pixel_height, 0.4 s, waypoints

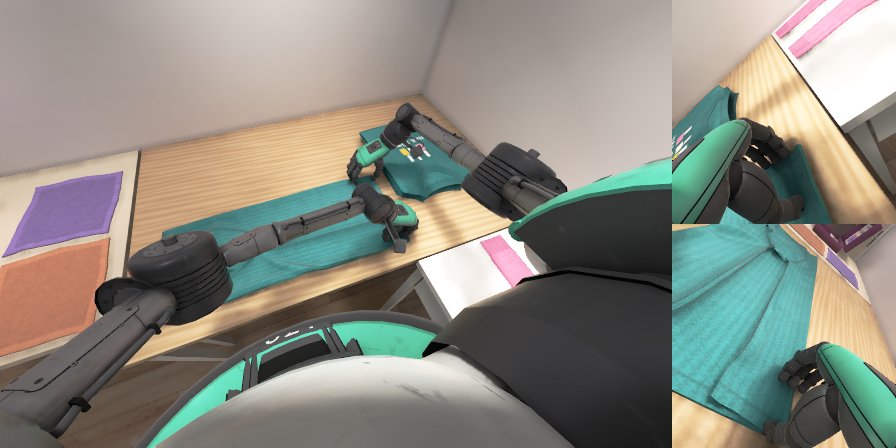R 105 555 515, -2 100 -1, -96 -2 -27, 47, tips 15 16 124, 21 77 125, 4 77 125, -12 78 121, -28 79 109. L 181 555 305, 2 100 2, -93 2 -38, 46, tips 14 -16 124, 21 -77 125, 4 -77 125, -12 -78 122, -27 -79 110. Base. Head -20 56. Camera 573, 1 85 52, 100 -2 0

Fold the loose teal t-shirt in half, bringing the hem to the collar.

R363179015500500500489t500506500i500495500m500495500r500495500l500496500 L394235016500500500493t501496500i500504500m500505500r500505500l500503499 B500500500
